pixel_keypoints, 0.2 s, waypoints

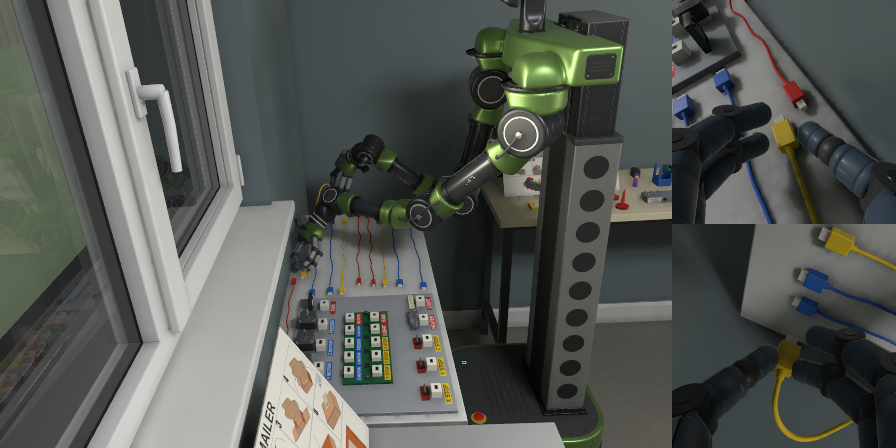R -8 -119 1973, -42 76 50, 36 65 -67, 12, tips 0 -12 146, 12 23 147, -12 11 144. L -101 126 1700, -20 83 -52, -78 19 59, 18, tips 0 18 145, 12 -17 146, -12 -17 146. Base. Camera 877, -8 -90 -44

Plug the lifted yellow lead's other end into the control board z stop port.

R511408500496445498497451502t500518492i500500500m500477488 L475517499461568501472565498t500502501i500498501m500498501 B500500500
